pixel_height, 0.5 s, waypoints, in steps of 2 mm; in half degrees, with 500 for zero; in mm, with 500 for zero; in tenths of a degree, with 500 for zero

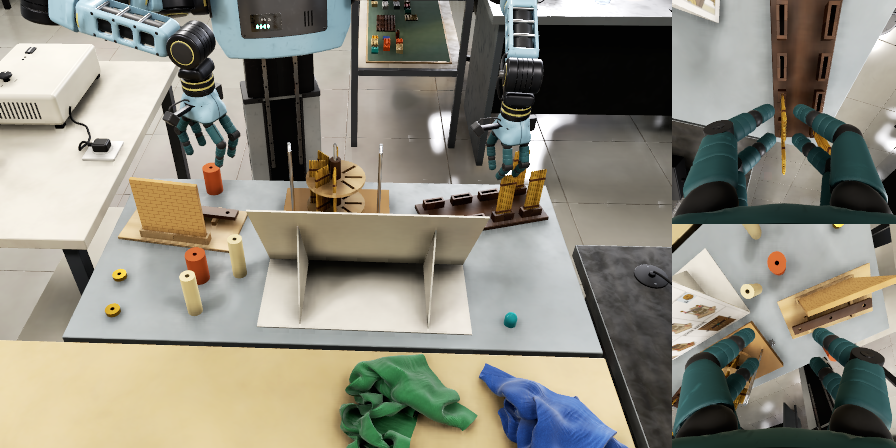R -258 692 1026, 0 100 0, -84 0 54, 59, tips 19 -38 131, 19 38 131, -19 38 131, -19 -38 131. L 356 798 1102, 0 100 0, -22 0 97, 19, tips 19 17 131, 19 -18 131, -19 -17 131, -19 17 131. Base. Camera 1754, -1 65 76, 100 1 0

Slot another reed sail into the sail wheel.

R209149531500500500501t500499500i500500500m500500500r500500500 L500177464500500500483t500492500i500510500m500508500r500492500 B500500500
